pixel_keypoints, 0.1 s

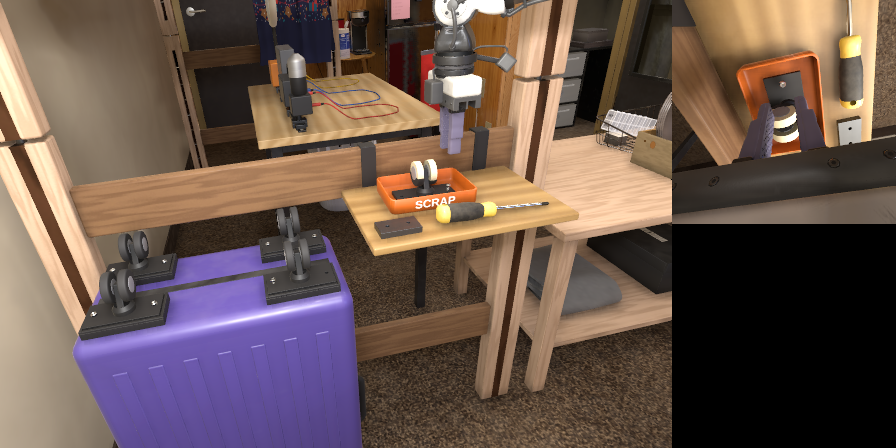R 203 -142 766, 8 88 47, 19 45 -87, 24. Base. Camera 1101, -7 -87 -48

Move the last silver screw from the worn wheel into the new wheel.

R616282507608380507617391507
